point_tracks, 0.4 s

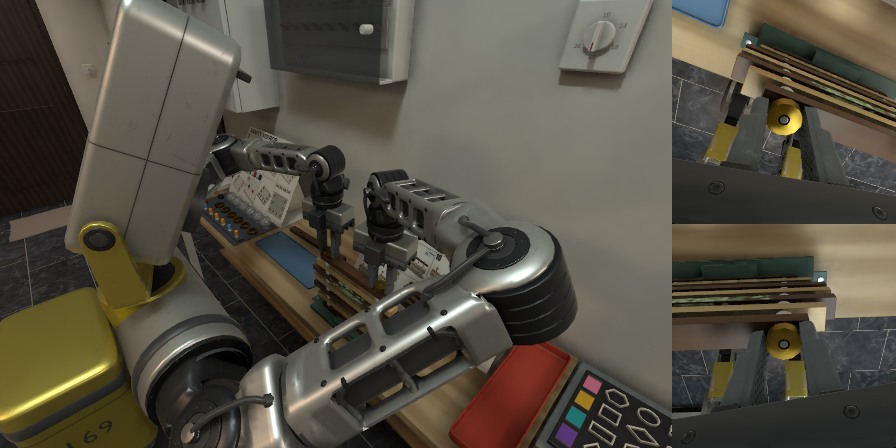R 90 120 658, 1 85 52, 79 31 -53, 26. L -16 59 761, 2 85 52, 77 32 -55, 26. Base. Camera 1425, -1 -85 -52
0: (384.4, 232.6, 0.595)
1: (370.5, 278.4, 0.670)
2: (390.3, 287.8, 0.646)
10: (326.5, 202.2, 0.699)
11: (335.9, 252.0, 0.748)
12: (320.8, 244.9, 0.773)
base: (0.000, 0.000, 0.000)

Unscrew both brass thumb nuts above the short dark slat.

0: (384.6, 232.9, 0.594)
1: (375.8, 281.8, 0.661)
2: (385.6, 284.1, 0.655)
10: (326.8, 202.0, 0.699)
11: (335.9, 249.6, 0.756)
12: (321.4, 246.6, 0.768)
